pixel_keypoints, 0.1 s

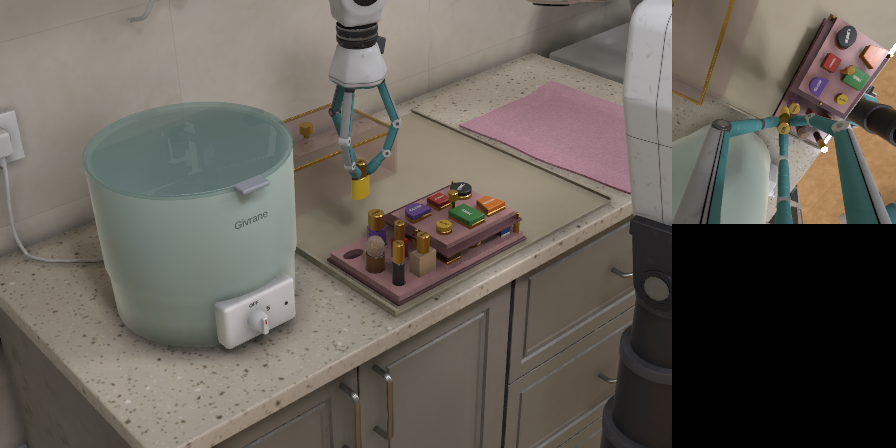R 37 -86 1551, 3 86 51, 60 39 -69, 13, tips 0 -14 198, 11 7 198, -11 6 198. Base. Camera 879, -4 -86 -51

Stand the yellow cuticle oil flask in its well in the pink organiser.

R515328490514432487521440493t500515495i478486490m520487491 B500500500
